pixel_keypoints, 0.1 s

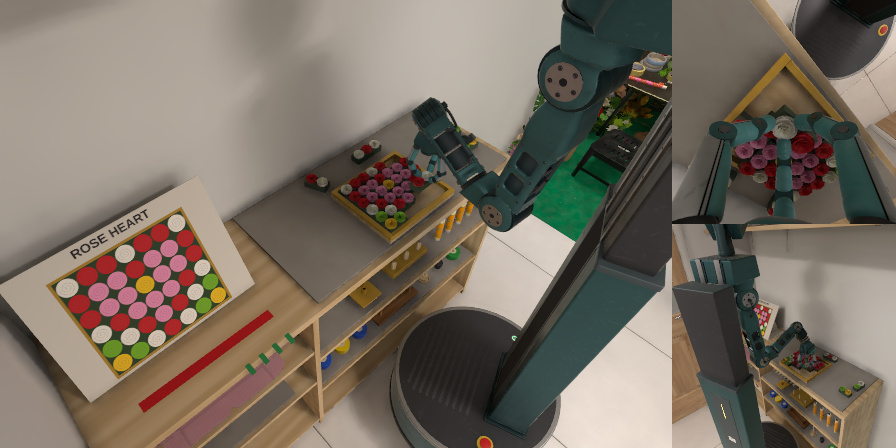R 249 -140 1280, 0 66 75, -53 64 -56, 26, tips 0 -20 152, 19 11 152, -18 10 152. Base. Camera 1731, 0 -65 -76

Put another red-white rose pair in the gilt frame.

R595376508591423504587433510t500510496i486492493m514493493 B500500500
